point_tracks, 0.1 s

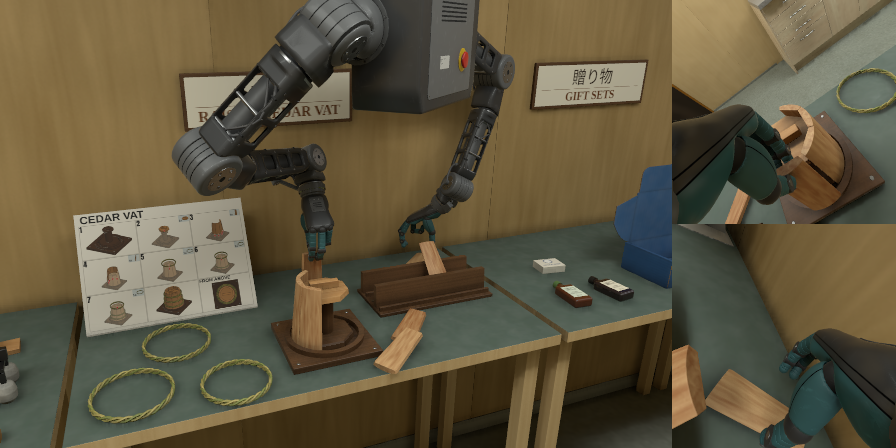R 252 65 1678, 0 94 34, -90 -15 42, 69, tips 15 5 124, 24 89 125, 6 89 125, -10 40 66. L -55 71 1288, -3 91 42, -33 -40 85, 7, tips 14 -35 123, 23 -58 125, 6 -58 125, -10 -43 55. Base. Camera 692, -1 -94 -33
0: (418.5, 207.1, 1.638)
1: (430.3, 246.3, 1.660)
2: (402.8, 241.5, 1.697)
3: (0.015, 0.005, 0.124)
4: (0.024, 0.089, 0.125)
5: (0.006, 0.089, 0.125)
6: (-0.010, 0.040, 0.066)
10: (312.6, 206.3, 1.238)
11: (310.2, 250.2, 1.300)
12: (313.6, 255.3, 1.277)
13: (0.014, -0.035, 0.123)
14: (0.023, -0.058, 0.125)
15: (0.006, -0.058, 0.125)
16: (-0.010, -0.043, 0.055)
base: (0.000, 0.000, 0.000)

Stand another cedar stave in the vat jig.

0: (418.0, 211.7, 1.643)
1: (429.8, 250.8, 1.665)
2: (402.3, 245.8, 1.703)
3: (0.016, 0.004, 0.124)
4: (0.024, 0.088, 0.125)
6: (-0.010, 0.041, 0.066)
10: (314.0, 207.8, 1.237)
11: (312.1, 253.0, 1.293)
12: (314.6, 256.6, 1.275)
13: (0.016, -0.056, 0.115)
14: (0.022, -0.046, 0.121)
15: (0.005, -0.046, 0.119)
